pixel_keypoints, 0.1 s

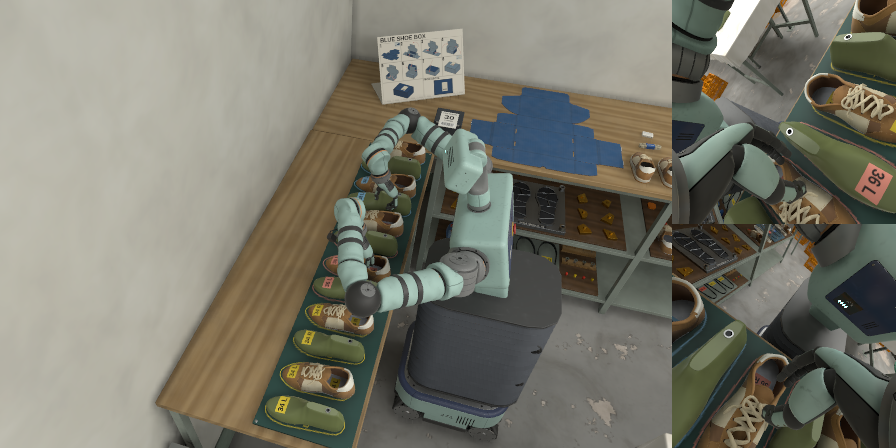R 163 -78 1790, -29 52 80, 83 55 -5, 34, tips 13 17 104, 17 62 105, 4 64 105. L 63 117 1598, -28 51 81, -82 -57 7, 33, tips 13 -17 105, 18 -62 105, 3 -63 105. Base. Camera 1348, 1 -70 -72

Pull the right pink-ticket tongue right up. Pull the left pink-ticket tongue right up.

R561435501540462497551470500t501507498i500495499m500496500 L542511522521535516532545519t501494499i500505500m500503499 B500500500
